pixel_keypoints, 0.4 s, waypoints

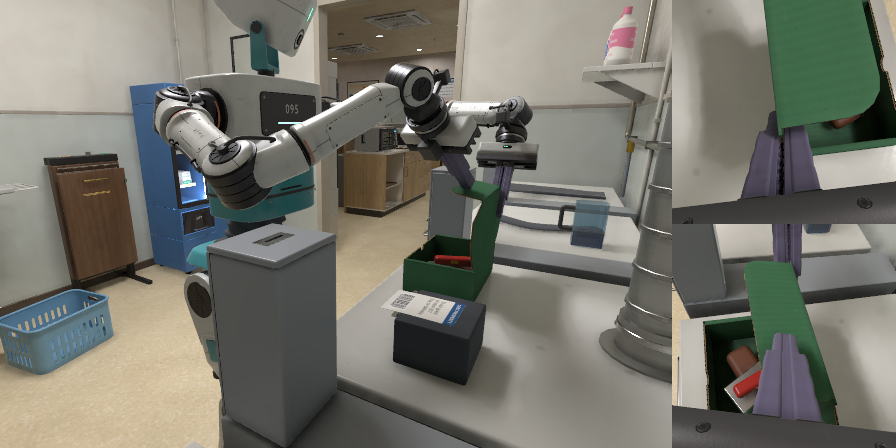R 264 -87 754, 58 51 64, 64 20 -74, 0. L 368 -30 856, -28 94 -22, -85 -13 51, 2. Base. Camera 1206, -1 -97 -26

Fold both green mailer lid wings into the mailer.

R618353366618427401643430382 L667409500649477506667481495 B500500500
